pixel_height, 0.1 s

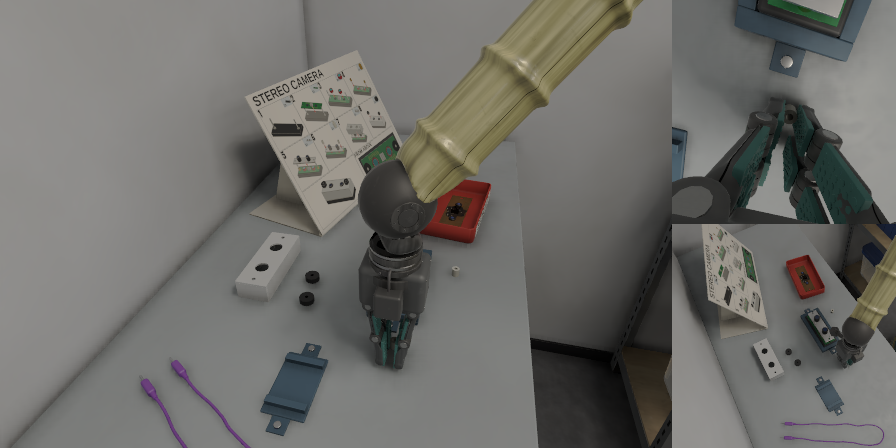R 55 474 426, 0 100 0, 95 0 -30, 11. Camera 498, -3 54 84, 100 5 0

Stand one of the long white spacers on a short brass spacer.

R392322046500500500496
